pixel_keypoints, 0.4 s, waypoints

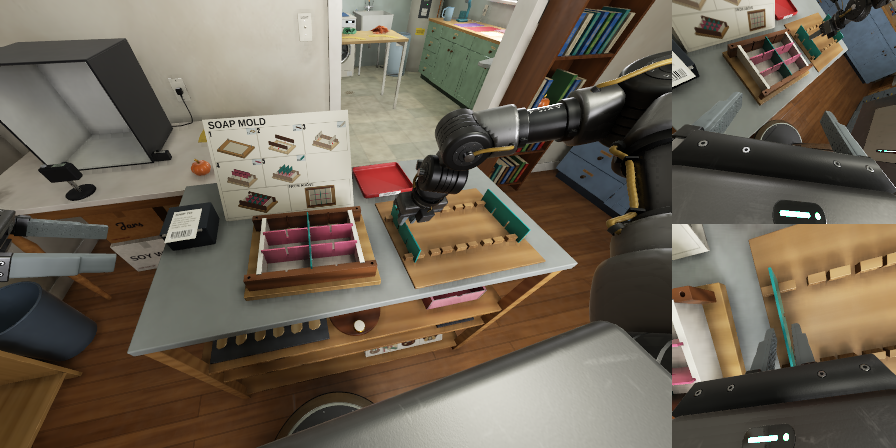R 197 -12 662, -7 41 91, 98 -15 14, 22. L -314 28 314, 65 10 75, 71 28 -65, 110. Base. Camera 562, 0 -67 -74

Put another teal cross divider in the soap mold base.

R582473541560504535573500535 L112523500266559499261509500 B500500500
